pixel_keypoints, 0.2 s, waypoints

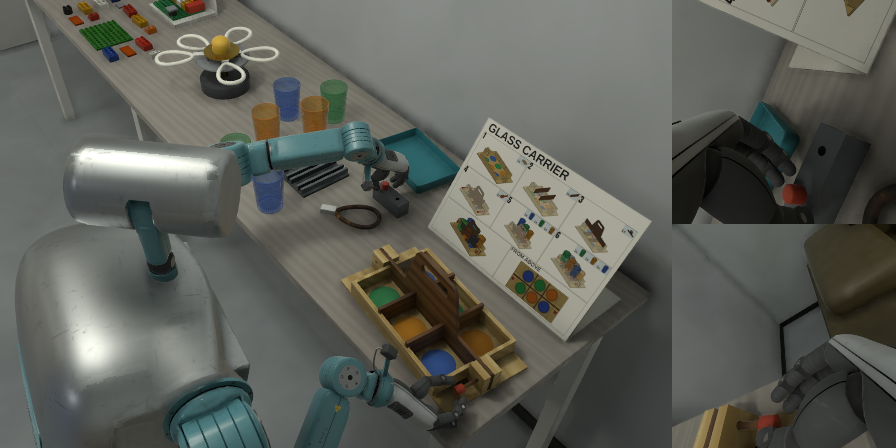R 215 308 1184, 79 -19 58, 41 86 -29, 26, tips 15 26 124, 21 67 126, 4 68 126. L 122 -97 1578, -12 48 87, -93 26 -28, 32, tips 15 -23 124, 21 -70 125, 4 -70 125. Base. Camera 1086, 1 -72 -70

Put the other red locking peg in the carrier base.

Ri500500500m500500500 L559397501538444500560435501t500501500i500500500m500500500
